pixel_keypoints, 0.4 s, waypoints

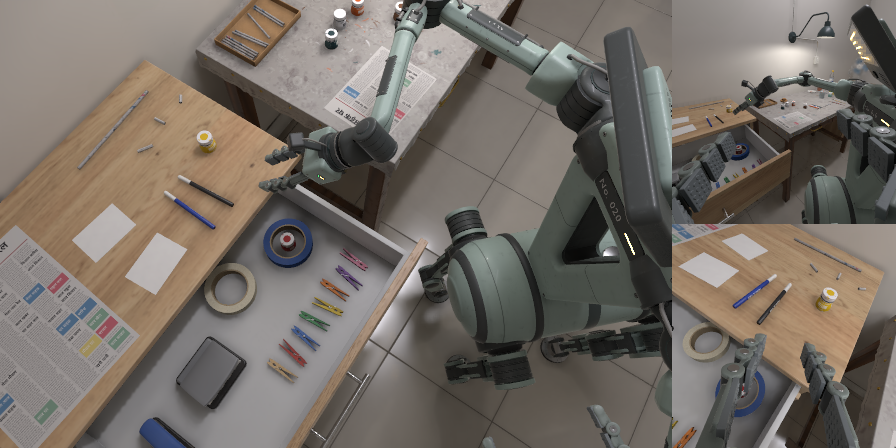R -122 -100 932, -76 14 64, 14 -92 37, 46. L 240 234 572, -27 -87 41, 93 -35 -13, 116. Camera 1065, 0 -36 -93

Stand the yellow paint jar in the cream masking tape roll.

R424325555382375546386337543 L750907500
